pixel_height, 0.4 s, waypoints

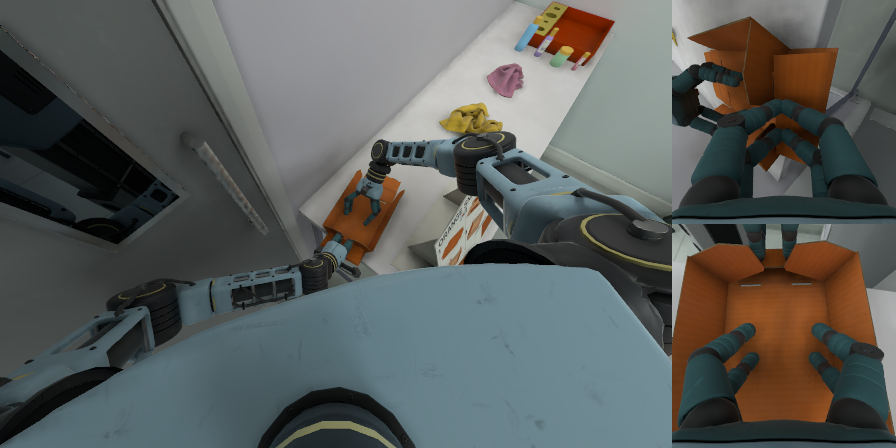R 77 690 343, -33 77 -55, -86 0 51, 58, tips 19 -37 131, 19 37 131, -19 37 131, -19 -37 131. L 24 682 231, 34 73 59, -36 68 -64, 0, tips 18 3 130, 19 -7 131, -19 -7 131, -19 3 130. Base. Head -17 66. Camera 718, 0 91 41, 100 0 0

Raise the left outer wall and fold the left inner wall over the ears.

R358216017499499500501t500500500i500500500m500487500r500512499 L341243073497500502500t500480486i500532476m500532477r500470476 B500500500 E501499
